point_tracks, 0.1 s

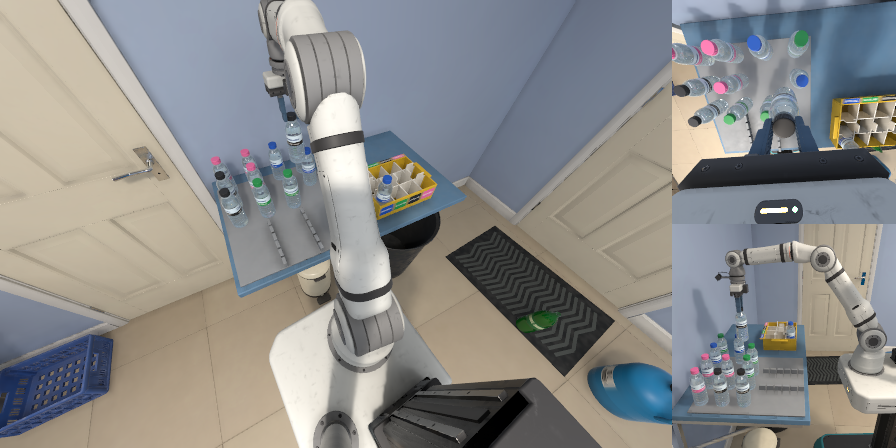R -141 -339 699, -1 60 80, 89 -35 28, 30. Base. Camera 692, 0 -60 -80
0: (283.3, 70.6, 0.603)
1: (282.3, 116.3, 0.693)
2: (297.6, 112.7, 0.706)
base: (0.000, 0.000, 0.000)

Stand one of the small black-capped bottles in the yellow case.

0: (300.4, 60.8, 0.580)
1: (299.0, 108.9, 0.671)
2: (310.8, 106.2, 0.682)
